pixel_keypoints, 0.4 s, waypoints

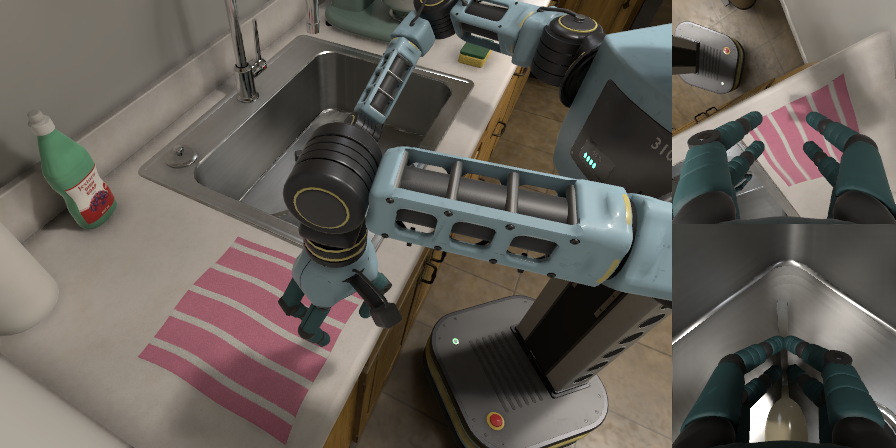R -86 -49 1000, -61 63 48, -29 -74 60, 0, tips 19 -6 131, 19 7 131, -19 10 131, -19 -9 131. L 0 104 517, 1 64 77, -82 44 -36, 45, tips 19 31 131, 19 -30 131, -19 -30 131, -19 30 131. Camera 775, 0 -64 -77

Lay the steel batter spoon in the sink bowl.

R493419511464477510462469510t500502499i500496498m500495498r500506498 L498540500474651498522607501t500500499i500500500m500500500r500500500
